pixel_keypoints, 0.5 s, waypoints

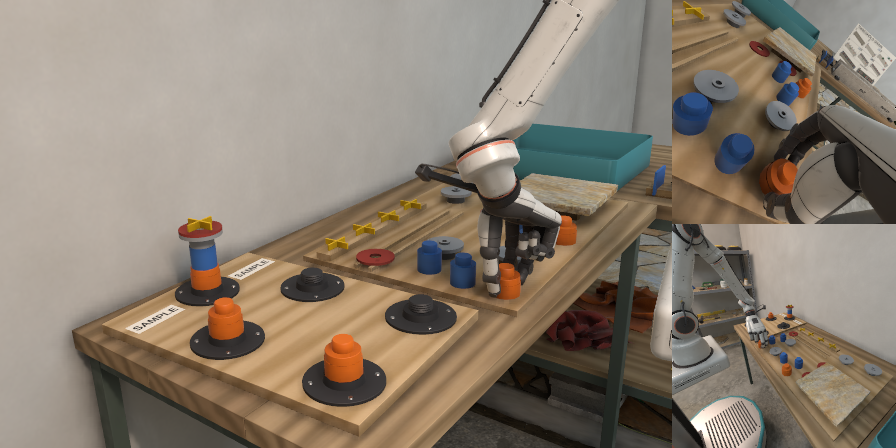R 293 94 1164, 3 94 34, 66 -28 70, 45, tips 22 31 177, 33 97 178, 8 98 178, -14 59 83, -31 58 75. Base. Camera 1355, -4 -94 -34

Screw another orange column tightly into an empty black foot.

R650426484641534487653519482t501515497i499493498m500492497r499502496l500502498 B500500500
